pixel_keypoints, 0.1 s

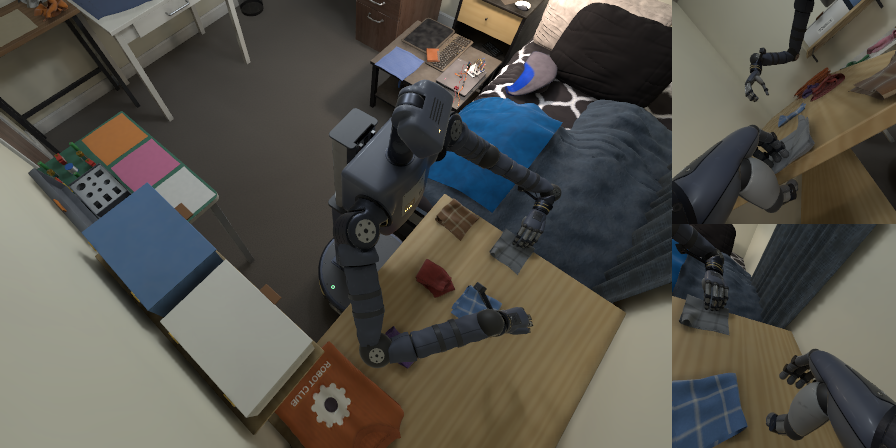R 540 304 1128, 17 40 90, 96 -25 -7, 50, tips 15 14 125, 21 79 126, 4 80 125, -13 80 121, -27 82 110. L 726 63 1428, -29 79 54, 48 -37 80, 34, tips 16 -26 123, 21 -74 125, 4 -76 125, -13 -72 122, -28 -74 109. Base. Camera 1310, -3 -44 -90

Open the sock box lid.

R679631500656646500681637500t500500500i500500500m500500500r500500500l500500500 L696486498679519495678525502t499501502i500503501m500506501r500504500l500504500 B500500500
